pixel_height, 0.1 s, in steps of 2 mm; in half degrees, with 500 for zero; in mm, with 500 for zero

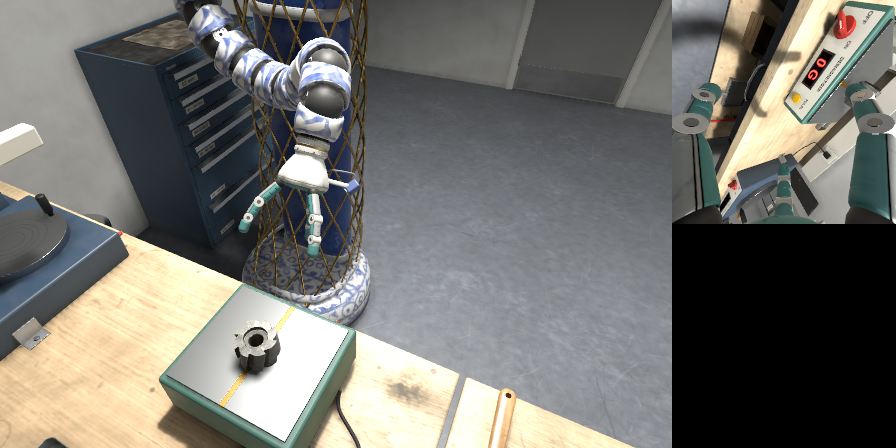R -99 509 547, -28 79 -55, -37 -61 -70, 142, tips 0 -82 146, 70 41 147, -70 41 147. Camera 1528, -2 66 75, 100 3 0

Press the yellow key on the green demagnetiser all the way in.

done
